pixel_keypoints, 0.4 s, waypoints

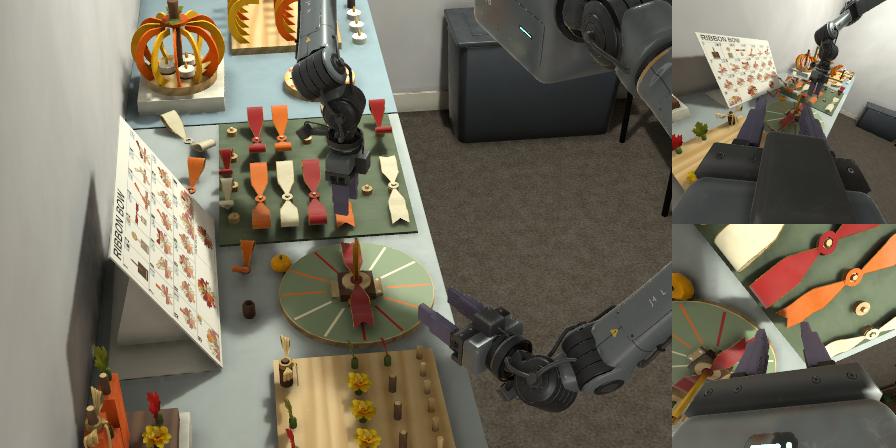R 19 -46 2033, 2 80 60, 32 -57 75, 46. L 155 122 1554, -62 -46 63, 78 -38 50, 49. Base. Camera 1255, -2 -80 -60

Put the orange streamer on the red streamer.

R506373513494459517520441509 L661685500620607500586636500 B500500500
